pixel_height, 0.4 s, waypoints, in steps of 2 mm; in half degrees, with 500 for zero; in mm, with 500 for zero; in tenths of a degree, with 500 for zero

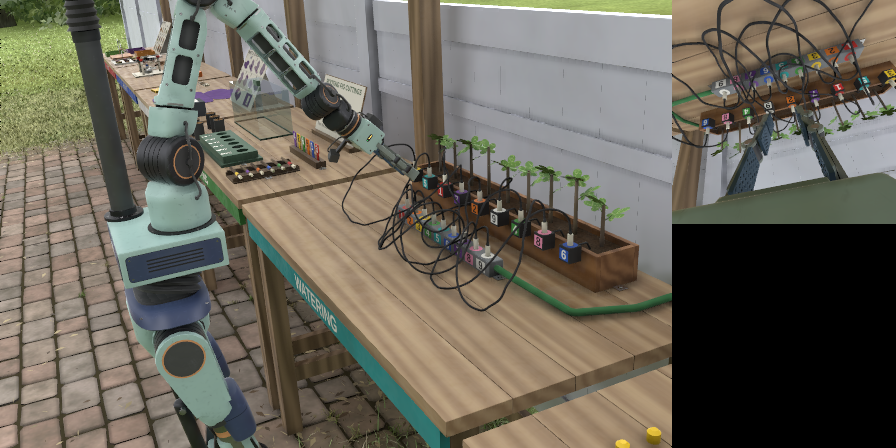R 122 507 1639, 66 70 27, -38 0 93, 40. Base. Camera 1595, -3 36 93, 100 9 0

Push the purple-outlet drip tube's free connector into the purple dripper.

R401172543499500501500 B500500500
